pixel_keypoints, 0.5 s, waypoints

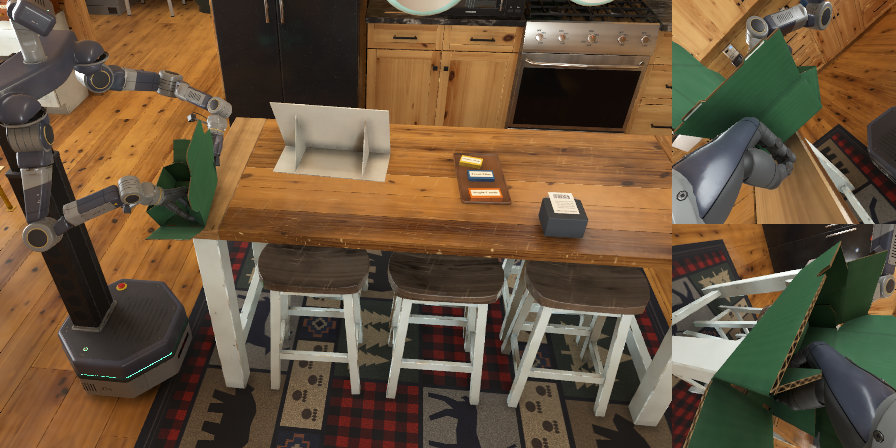R -477 -29 1891, 67 66 35, 18 -60 78, 22, tips 17 37 125, 19 54 121, 5 94 125, -15 97 122, -28 97 106. L -463 -188 2063, -2 87 50, 21 -48 85, 0, tips 15 -41 123, 24 -49 125, 6 -49 125, -10 -41 60, -22 -40 55. Base. Camera 1170, -2 -78 -62

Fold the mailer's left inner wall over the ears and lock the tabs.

R329450502357489507358484498t503523491i501484491m496517498r500500500l500502500 L370374499374419499372422499t500497500i500498500m500501500r500499500l501500500 B500500500
